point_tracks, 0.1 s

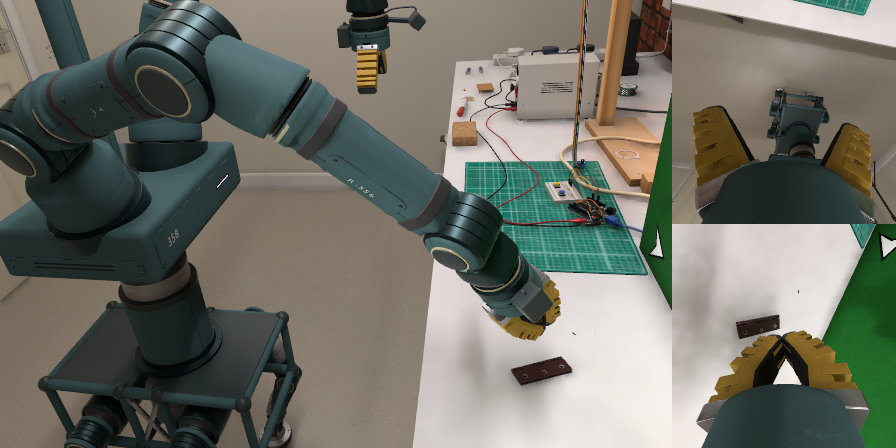R 258 121 697, 61 58 54, 70 -72 -2, 0. L 70 -263 1012, 11 86 50, -21 51 -83, 87. Camera 1324, -11 -86 -50
0: (493.3, 267.3, 0.632)
1: (530.1, 322.6, 0.698)
2: (541.1, 311.5, 0.697)
10: (367.5, 14.2, 0.951)
11: (367.7, 90.8, 0.967)
12: (376.7, 73.8, 1.056)

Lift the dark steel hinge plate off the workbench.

0: (501.4, 293.5, 0.655)
1: (544.0, 342.3, 0.716)
2: (555.3, 332.0, 0.712)
10: (367.6, 14.3, 0.951)
11: (367.7, 90.9, 0.967)
12: (376.7, 73.8, 1.056)
